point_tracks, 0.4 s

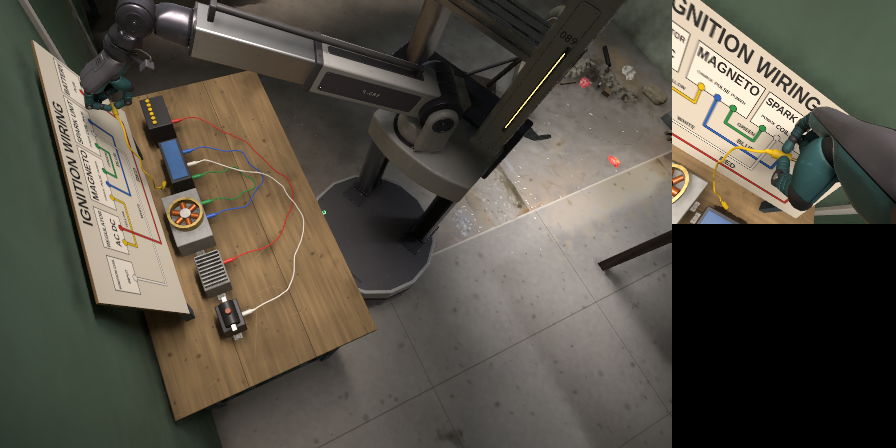R -493 -255 932, -10 48 87, -90 33 -28, 0, tips 18 38 103, 19 58 105, 7 33 70, -8 29 64, -17 31 56. Base. Camera 2019, 14 -40 -91
0: (91.9, 65.0, 0.828)
1: (118.6, 107.4, 0.935)
2: (109.2, 109.6, 0.930)
3: (0.018, 0.038, 0.103)
4: (0.019, 0.058, 0.105)
5: (0.007, 0.033, 0.070)
6: (-0.008, 0.029, 0.064)
7: (-0.017, 0.031, 0.056)
base: (0.000, 0.000, 0.000)

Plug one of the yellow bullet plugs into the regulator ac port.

0: (91.8, 66.0, 0.825)
1: (118.6, 108.5, 0.932)
2: (109.1, 110.7, 0.926)
3: (0.019, 0.046, 0.097)
4: (0.021, 0.049, 0.099)
6: (-0.008, 0.029, 0.063)
7: (-0.017, 0.031, 0.057)
